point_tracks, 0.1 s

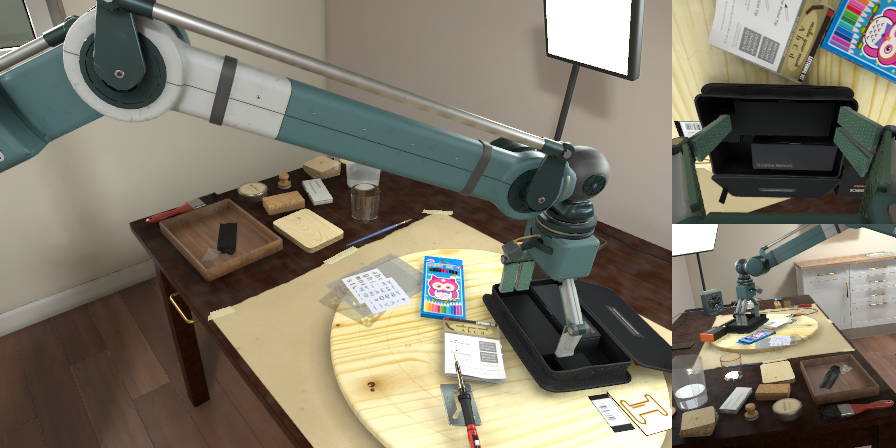R 377 180 880, 1 85 53, -17 -52 84, 164. Camera 684, 0 -85 -53
0: (550.0, 267.6, 0.816)
1: (563.7, 355.5, 0.803)
2: (511.6, 287.4, 0.957)

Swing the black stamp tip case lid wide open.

0: (545.8, 268.5, 0.816)
1: (563.5, 355.8, 0.803)
2: (511.5, 287.8, 0.958)
